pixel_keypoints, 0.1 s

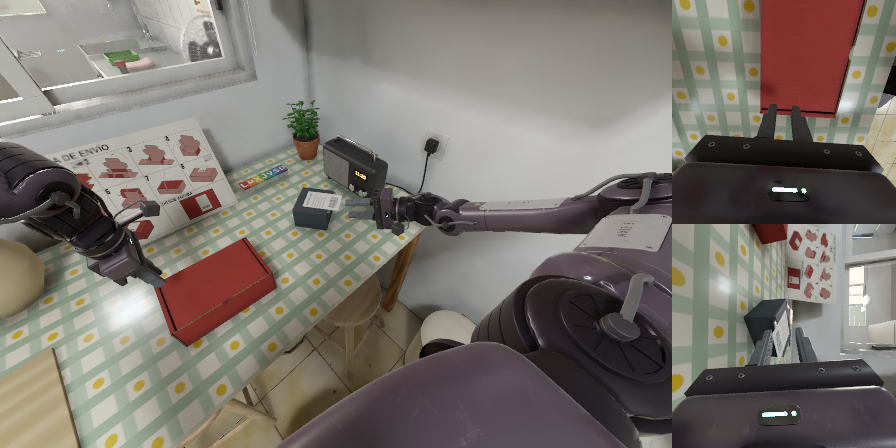R 44 -44 712, -93 -4 37, -22 -75 -62, 33. L -383 113 526, 11 63 77, 63 55 -54, 20. Base. Camera 592, 0 -70 -72

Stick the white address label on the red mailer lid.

R558469551519475542516456540 L275530501323587501318568501 B500500500
